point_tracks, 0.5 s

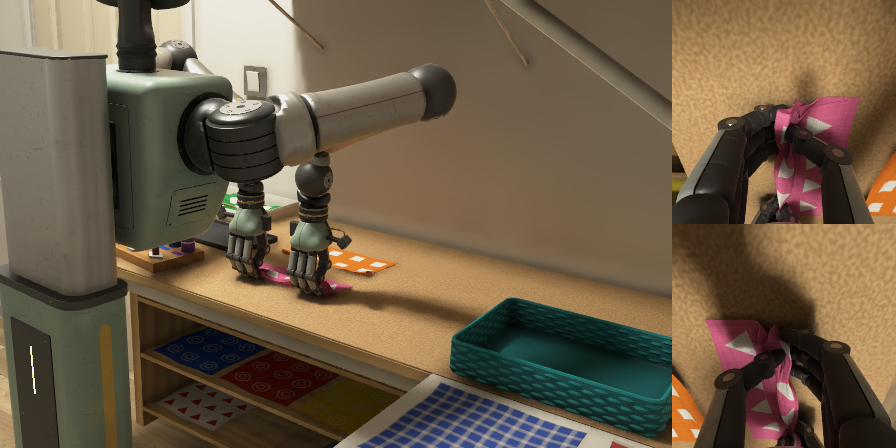R -49 130 1601, -2 96 29, -59 22 -78, 0, tips 0 -7 142, 23 5 145, 0 11 147, -23 8 145. L -187 100 1690, -2 96 29, 60 -22 77, 0, tips 0 6 142, 23 -4 144, 0 -11 146, -23 -6 144. Base. Camera 1373, 3 -96 -28
0: (312.4, 230.3, 1.566)
1: (314.7, 283.5, 1.609)
2: (308.7, 286.3, 1.593)
3: (0.000, -0.007, 0.142)
4: (0.023, 0.005, 0.145)
5: (0.000, 0.011, 0.147)
6: (-0.023, 0.008, 0.145)
10: (250.0, 216.3, 1.655)
11: (253.6, 267.0, 1.698)
12: (247.5, 269.4, 1.683)
13: (0.000, 0.006, 0.142)
14: (0.023, -0.004, 0.144)
15: (0.000, -0.011, 0.146)
16: (-0.023, -0.006, 0.144)
base: (0.000, 0.000, 0.000)

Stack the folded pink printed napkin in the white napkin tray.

0: (314.0, 224.0, 1.566)
1: (316.2, 277.4, 1.609)
2: (310.4, 280.1, 1.593)
3: (0.000, -0.001, 0.139)
4: (0.023, 0.004, 0.144)
5: (0.000, 0.003, 0.144)
6: (-0.023, 0.006, 0.144)
10: (251.7, 210.2, 1.656)
11: (255.3, 261.0, 1.699)
12: (249.1, 263.4, 1.683)
13: (0.000, 0.000, 0.139)
14: (0.023, -0.003, 0.144)
15: (0.000, -0.003, 0.144)
16: (-0.023, -0.004, 0.144)
